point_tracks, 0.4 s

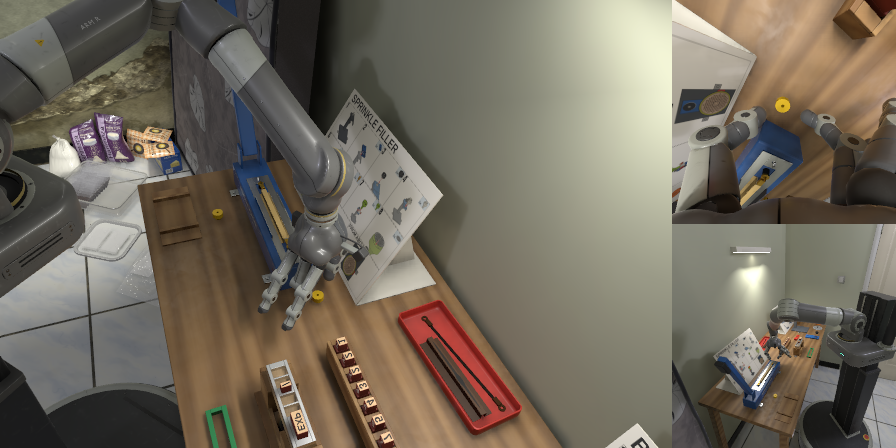R -36 118 1071, -5 74 67, -62 50 -60, 46, tips 0 -36 176, 30 124 157, 0 33 178, -30 125 157. Base. Camera 868, 6 -74 -67
0: (319.0, 238.5, 0.990)
1: (327.3, 272.0, 1.091)
2: (306.5, 290.6, 1.051)
3: (0.000, -0.036, 0.176)
4: (0.030, 0.124, 0.157)
5: (0.000, 0.033, 0.178)
6: (-0.030, 0.125, 0.157)
base: (0.000, 0.000, 0.000)

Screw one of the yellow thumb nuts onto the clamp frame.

0: (318.6, 240.2, 0.995)
1: (327.0, 273.3, 1.095)
2: (306.1, 292.0, 1.055)
5: (0.000, 0.034, 0.178)
